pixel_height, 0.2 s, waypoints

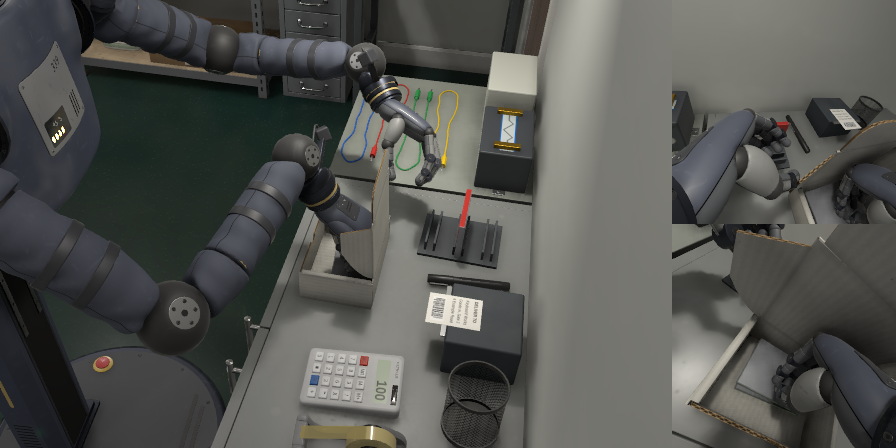R 25 846 859, -11 99 8, 97 13 -22, 0, tips 14 41 123, 22 49 125, 4 49 124, -12 51 121, -28 53 110. L 122 753 955, -17 64 -75, -97 0 22, 33, tips 15 -24 124, 21 -71 125, 4 -71 125, -13 -71 121, -27 -74 109. Camera 883, 0 67 74, 100 0 0

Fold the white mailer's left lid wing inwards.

R347255030500500501500t500502499i500501500m500500500r500500500l500501500 L392177127500500500502t500502500i500500500m500499500r500500500l500500500
